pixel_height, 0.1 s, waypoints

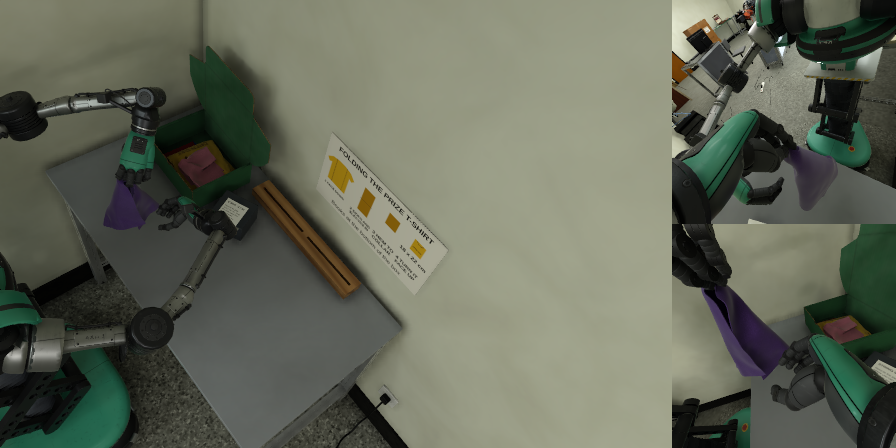R -232 1319 824, -74 66 -14, -19 0 98, 34, tips 15 24 124, 21 72 125, 4 74 125, -13 73 122, -27 75 109. L -316 1166 848, -24 97 0, -2 0 100, 0, tips 14 -52 120, 27 -51 125, 3 -57 125, -12 -49 122, -27 -50 109. Base. Camera 1534, 16 82 54, 98 -19 0

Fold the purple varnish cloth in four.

R160217216500498500502t500497501m500500500r500500500l500500500 L125175368t505481489i493514493m502510496r500499500l500500500 B500500500
